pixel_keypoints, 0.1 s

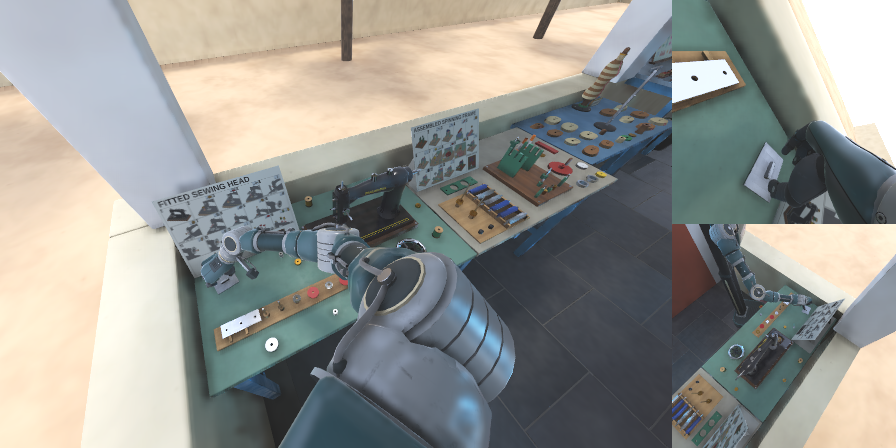R -392 188 814, -20 41 89, -78 49 -40, 26, tips 15 18 124, 15 75 125, 6 44 74, -10 40 66, -21 39 59. Base. Head -57 50. Camera 797, 0 -64 -77

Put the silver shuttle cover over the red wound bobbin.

R378568502395573505379587500t500500500i500500500m500500500r500500499l501500500
